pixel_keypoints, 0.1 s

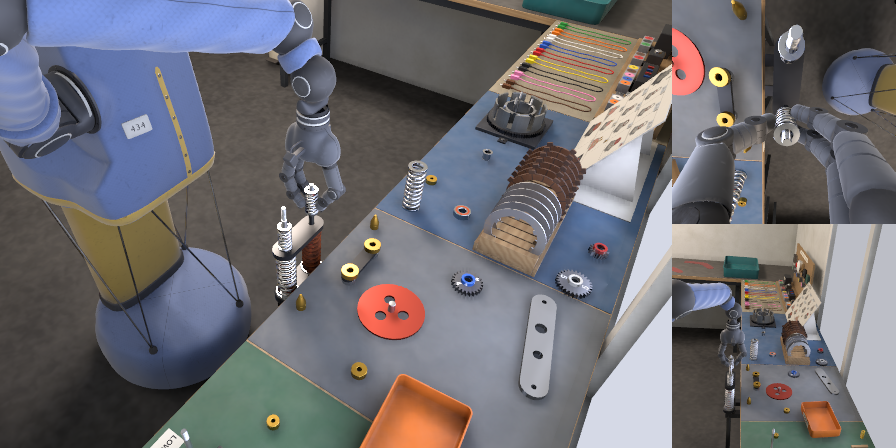R -48 -52 1017, -4 73 68, -83 -40 39, 17, tips 0 -21 176, 15 18 178, -15 19 178. Base. Camera 782, 3 -73 -68

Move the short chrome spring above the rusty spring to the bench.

R477360471481441476472435471t500511496i500491496m500492497 B500500500
